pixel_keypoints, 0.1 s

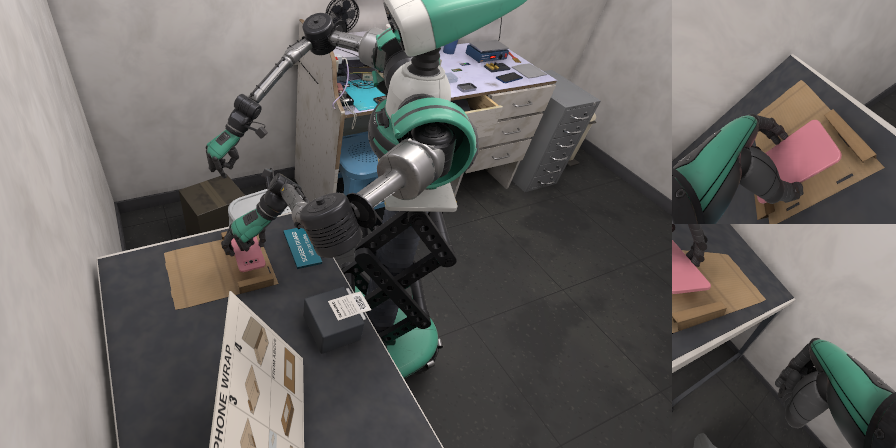R -346 -154 1421, -9 71 70, -76 40 -51, 0, tips 21 44 80, 17 47 124, 6 43 75, -10 41 66, -22 38 59. L -243 61 1250, -8 70 71, 93 -21 31, 66, tips 15 -6 125, 24 -87 125, 6 -88 125, -10 -42 56, -22 -41 51. Base. Camera 995, 9 -72 -69

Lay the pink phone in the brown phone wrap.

R385376500t500500500i500500500m500500500r500500500l501500500 L408487503423528501398538504t501483499i499513499m500505500r500500500l500500500 B500500500
